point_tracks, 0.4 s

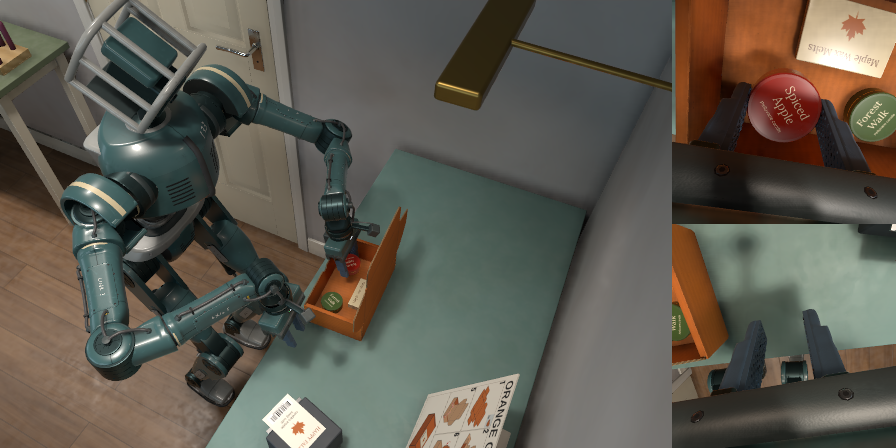R -91 245 1259, 23 67 71, -39 73 -56, 32. L 35 102 1466, 19 68 71, -42 71 -57, 55. Base. Camera 2061, -3 -63 -78
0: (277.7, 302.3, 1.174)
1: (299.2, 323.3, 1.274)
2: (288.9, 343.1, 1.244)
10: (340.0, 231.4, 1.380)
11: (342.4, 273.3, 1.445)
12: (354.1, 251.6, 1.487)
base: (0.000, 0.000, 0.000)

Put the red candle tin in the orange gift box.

0: (277.7, 302.1, 1.174)
1: (299.2, 323.2, 1.274)
2: (289.0, 343.0, 1.244)
10: (338.9, 239.4, 1.411)
11: (341.8, 279.2, 1.477)
12: (352.4, 259.5, 1.516)
